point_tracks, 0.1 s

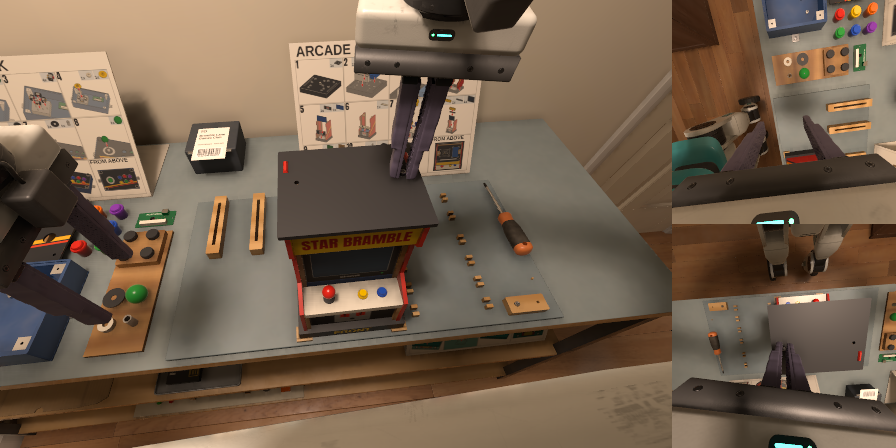R 82 -71 362, 0 59 81, -99 -9 7, 8. L -264 66 348, 0 59 81, -10 -80 58, 70. Base. Head -8 54. Camera 547, 0 -59 -81
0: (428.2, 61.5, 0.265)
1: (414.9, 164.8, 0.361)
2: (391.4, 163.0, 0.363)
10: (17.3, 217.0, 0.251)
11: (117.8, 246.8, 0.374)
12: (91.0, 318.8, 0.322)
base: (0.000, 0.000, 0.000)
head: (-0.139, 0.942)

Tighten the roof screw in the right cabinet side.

0: (428.6, 61.5, 0.265)
1: (410.8, 167.2, 0.359)
2: (395.9, 160.5, 0.366)
10: (17.0, 217.0, 0.251)
11: (117.7, 246.7, 0.374)
12: (90.9, 318.9, 0.321)
